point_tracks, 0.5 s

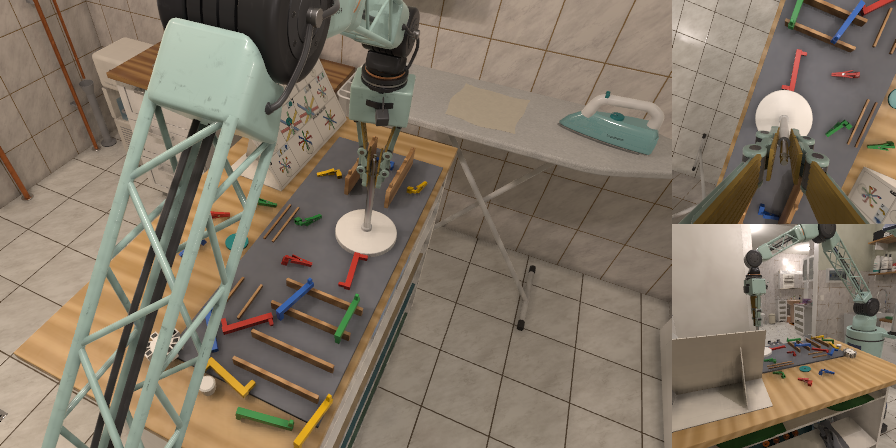R 85 -112 1061, -3 70 72, -98 -17 12, 17. Base. Camera 1726, 3 -70 -72
0: (376.9, 130.7, 0.975)
1: (379.8, 175.8, 1.059)
2: (363.8, 173.2, 1.063)
base: (0.000, 0.000, 0.000)

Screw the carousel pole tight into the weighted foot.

0: (377.0, 130.7, 0.975)
1: (382.3, 174.9, 1.061)
2: (361.3, 174.0, 1.061)
